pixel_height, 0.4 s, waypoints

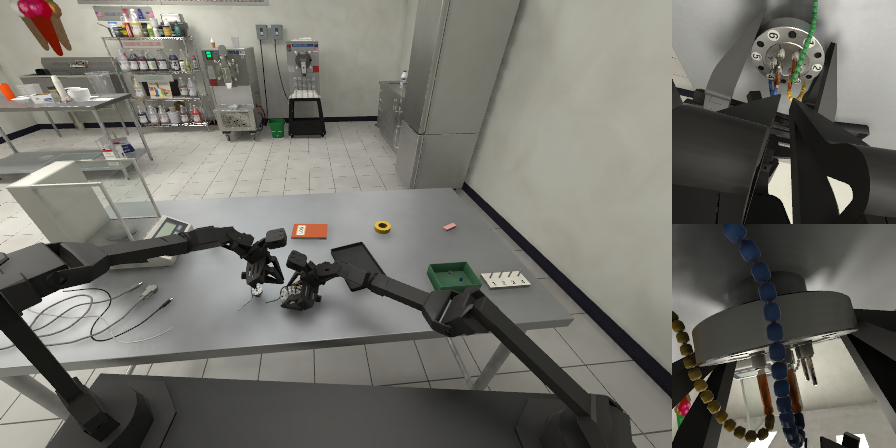R -151 640 523, -81 59 3, -5 -2 -100, 64. L -155 566 520, 55 83 8, -13 -1 99, 8. Camera 663, 0 58 81, 100 0 0

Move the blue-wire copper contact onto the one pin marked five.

R285295023500500500494 L292287064499491492500
